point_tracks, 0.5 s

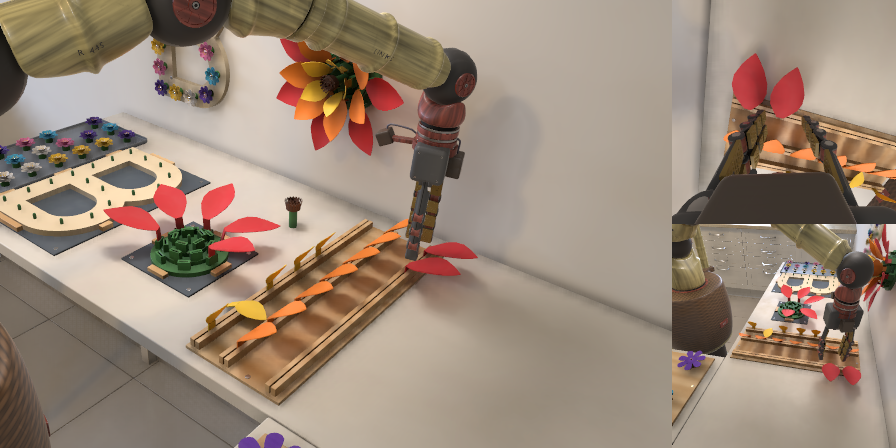R 135 25 1080, -11 87 49, -29 44 -85, 57. Base. Camera 647, 6 -86 -51
0: (428.4, 172.9, 1.022)
1: (419.7, 227.3, 1.113)
2: (411.4, 248.8, 1.048)
base: (0.000, 0.000, 0.000)

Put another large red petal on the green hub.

0: (428.4, 191.9, 1.034)
1: (419.3, 244.4, 1.125)
2: (410.7, 266.4, 1.059)
